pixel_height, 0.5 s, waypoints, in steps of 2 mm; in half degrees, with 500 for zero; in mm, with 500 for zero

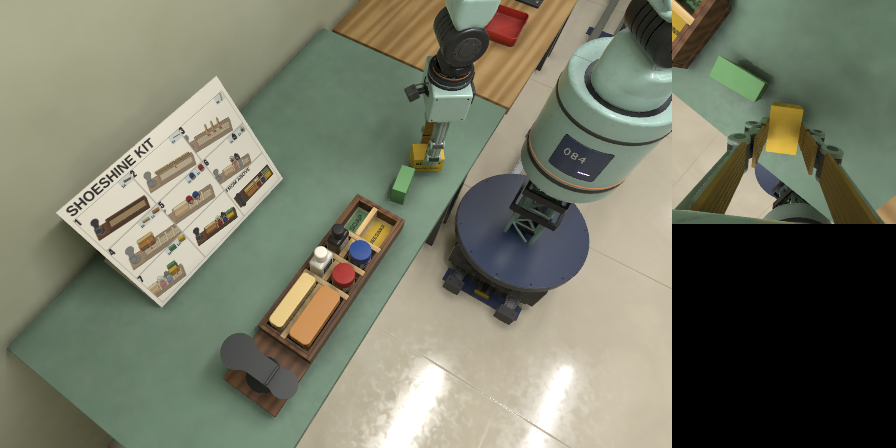R 231 926 722, 0 100 0, -2 0 100, 49. Camera 1814, 0 88 48, 100 0 0

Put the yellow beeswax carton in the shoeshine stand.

R428134486500486500489
